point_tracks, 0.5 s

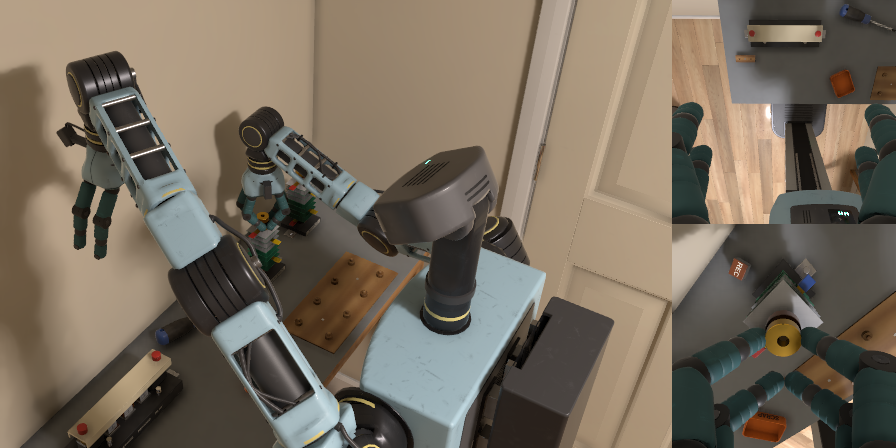R -147 -7 1784, -3 79 61, 97 -14 21, 21, tips 19 -19 131, 19 18 131, -19 8 128, -19 -8 128. L -300 -7 1222, -3 77 64, 51 -54 67, 112, tips 19 66 131, 19 -66 131, -19 -66 131, -19 66 131. Base. Camera 1302, 3 -77 -64
0: (262.0, 171.3, 1.710)
1: (253.7, 220.9, 1.779)
2: (273.4, 218.2, 1.788)
3: (0.019, -0.019, 0.131)
4: (0.019, 0.018, 0.131)
5: (-0.019, 0.008, 0.128)
6: (-0.019, -0.008, 0.128)
10: (110.4, 147.8, 1.145)
11: (152.4, 193.9, 1.266)
12: (88.8, 243.8, 1.178)
13: (0.019, 0.066, 0.131)
14: (0.019, -0.066, 0.131)
15: (-0.019, -0.066, 0.131)
16: (-0.019, 0.066, 0.131)
base: (0.000, 0.000, 0.000)

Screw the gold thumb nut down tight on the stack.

0: (257.0, 170.9, 1.711)
1: (251.9, 217.1, 1.789)
2: (262.6, 221.0, 1.780)
3: (0.019, -0.010, 0.129)
4: (0.019, 0.006, 0.127)
5: (-0.019, 0.004, 0.127)
6: (-0.019, -0.004, 0.127)
10: (110.7, 147.8, 1.145)
11: (152.7, 193.9, 1.266)
12: (89.2, 243.8, 1.178)
